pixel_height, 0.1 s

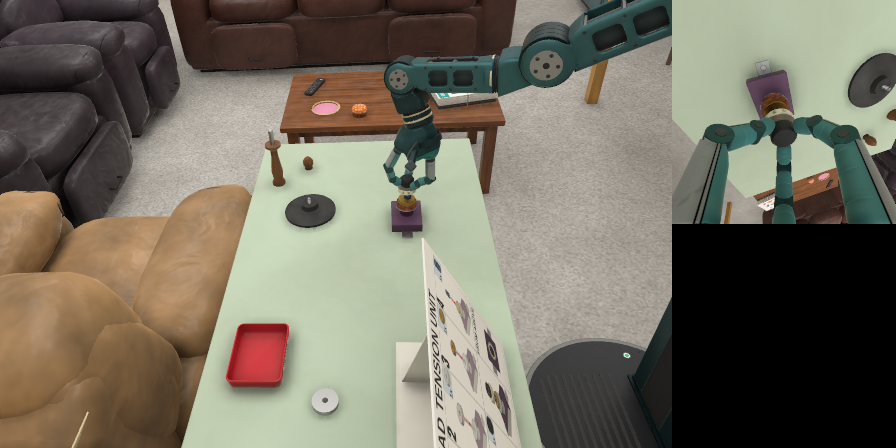R 105 724 992, -17 97 17, -68 -24 70, 26, tips 0 -21 152, 18 10 152, -19 11 152. Base. Camera 844, -5 65 76, 100 7 0

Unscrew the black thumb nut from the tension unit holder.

R406177120501440499485t500512494i484491491m518490491 B500500500
